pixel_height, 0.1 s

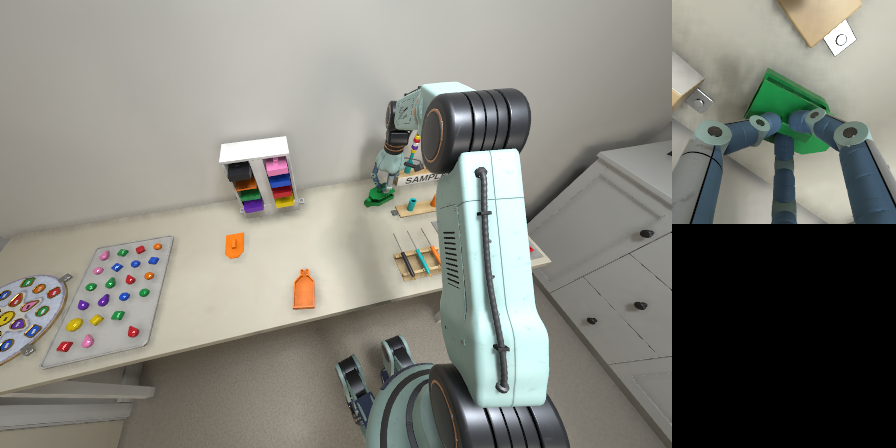R 170 559 598, -2 100 -2, -84 -3 -54, 9, tips 0 -12 146, 12 7 147, -11 7 147. Base. Camera 612, 0 79 61, 100 0 0

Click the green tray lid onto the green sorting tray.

R382189039499500501491t500505497i486496493m514496494 B500500500
